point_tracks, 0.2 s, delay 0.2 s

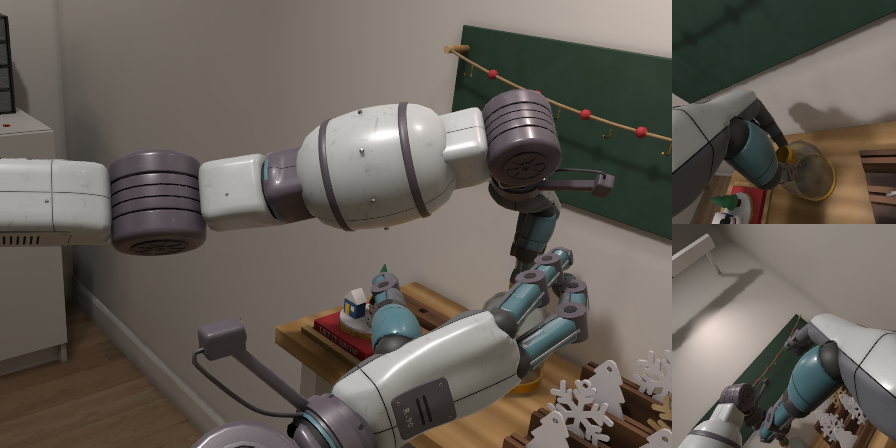R 108 46 580, 29 -43 86, 92 -11 -37, 119, tips 21 -14 152, 30 130 154, 6 130 155. L 258 75 984, -7 93 37, -40 32 -86, 14, tips 21 -32 153, 23 -80 154, 9 -54 85. Camera 557, 8 -93 -35
0: (445.1, 370.3, 0.478)
1: (386.6, 287.0, 0.606)
2: (557.1, 273.0, 0.555)
3: (0.021, -0.014, 0.152)
4: (0.030, 0.130, 0.154)
5: (0.006, 0.130, 0.155)
10: (538.4, 195.8, 0.939)
11: (520.7, 282.6, 0.970)
12: (525.2, 273.0, 0.999)
13: (0.021, -0.032, 0.153)
14: (0.023, -0.080, 0.154)
15: (0.009, -0.054, 0.085)

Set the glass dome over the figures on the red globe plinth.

0: (444.4, 370.1, 0.477)
1: (386.0, 286.7, 0.605)
2: (556.5, 272.7, 0.554)
10: (530.0, 143.1, 0.922)
11: (514.8, 231.8, 0.957)
12: (514.2, 226.4, 0.976)
13: (0.023, -0.048, 0.149)
14: (0.025, -0.066, 0.150)
15: (0.009, -0.054, 0.080)
